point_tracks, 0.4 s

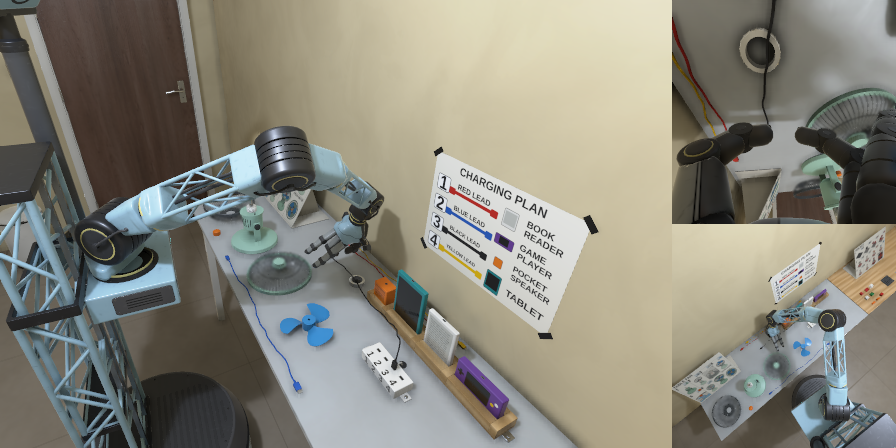R 19 106 1453, -29 68 68, -85 15 -51, 26, tips 0 -26 158, 30 122 160, 0 24 160, -30 125 157. Base. Camera 940, 2 -86 -52
0: (350.6, 230.4, 1.372)
1: (345.6, 251.1, 1.465)
2: (334.9, 253.5, 1.442)
3: (0.000, -0.026, 0.158)
4: (0.030, 0.122, 0.160)
5: (0.000, 0.024, 0.160)
6: (-0.030, 0.125, 0.157)
base: (0.000, 0.000, 0.000)

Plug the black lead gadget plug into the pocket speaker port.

0: (351.7, 226.1, 1.454)
1: (341.6, 244.9, 1.546)
2: (333.3, 248.0, 1.514)
4: (0.030, 0.126, 0.156)
5: (0.000, 0.023, 0.160)
6: (-0.030, 0.124, 0.157)
